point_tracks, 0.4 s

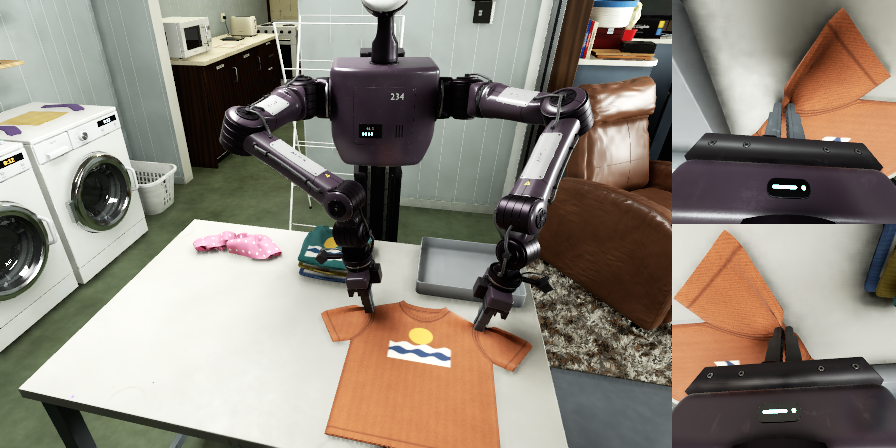R 80 197 1038, 22 86 45, 22 -49 84, 4. L 327 226 983, -19 83 53, -22 49 -84, 7. Base. Camera 1513, -1 -86 -51
0: (358.3, 264.2, 0.984)
1: (367.3, 308.5, 1.028)
2: (368.9, 302.1, 1.048)
10: (499.7, 282.7, 0.920)
11: (479.2, 326.6, 0.972)
12: (478.6, 318.6, 0.994)
base: (0.000, 0.000, 0.000)

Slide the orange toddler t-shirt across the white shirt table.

0: (358.2, 265.3, 0.986)
1: (367.3, 309.0, 1.033)
2: (368.7, 303.3, 1.050)
10: (499.3, 283.8, 0.922)
11: (478.9, 326.8, 0.977)
12: (478.4, 319.6, 0.996)
